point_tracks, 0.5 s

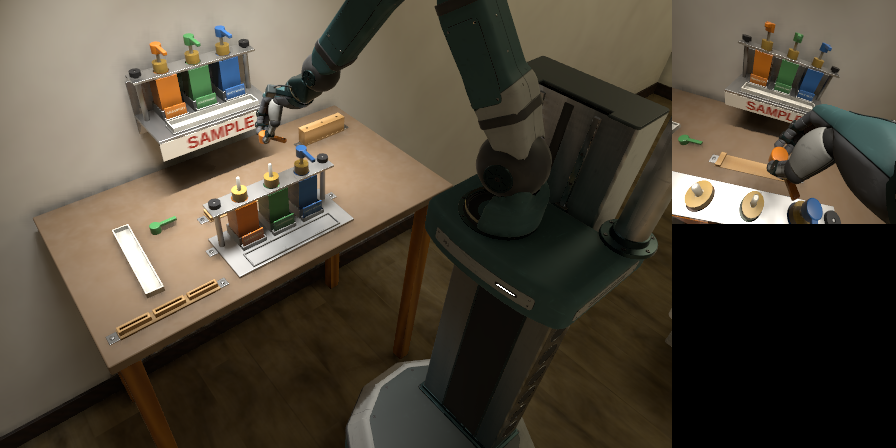R -163 -206 1179, -37 78 51, -40 -63 67, 19, tips 15 28 124, 21 61 125, 4 62 125. Base. Camera 1720, 2 -74 -67
0: (279.9, 84.0, 1.118)
1: (265.7, 136.6, 1.166)
2: (260.6, 128.0, 1.192)
3: (0.015, 0.028, 0.124)
4: (0.021, 0.061, 0.125)
5: (0.004, 0.062, 0.125)
base: (0.000, 0.000, 0.000)

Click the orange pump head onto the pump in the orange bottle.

0: (266.0, 94.6, 1.099)
1: (253.3, 147.2, 1.149)
2: (249.5, 142.0, 1.165)
3: (0.014, 0.039, 0.121)
4: (0.020, 0.055, 0.123)
5: (0.004, 0.058, 0.124)
